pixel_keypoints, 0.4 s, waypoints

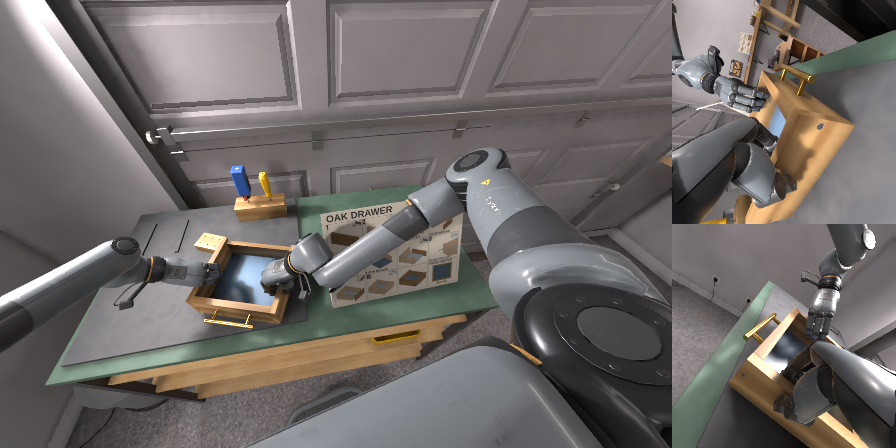R -157 193 643, 0 65 76, -100 -7 6, 8, tips 15 35 123, 25 60 125, 6 60 124, -14 59 119. L -381 158 684, 9 16 98, -99 -10 10, 8, tips 16 -30 123, 24 -54 124, 6 -54 125, -13 -54 121. Base. Camera 688, 0 -66 -75

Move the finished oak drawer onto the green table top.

R436567492448598493441597492t511543475i497472485m500491496r501487494 L344579491371574492377574494t507455476i498527485m500516492r501508497 B500500500
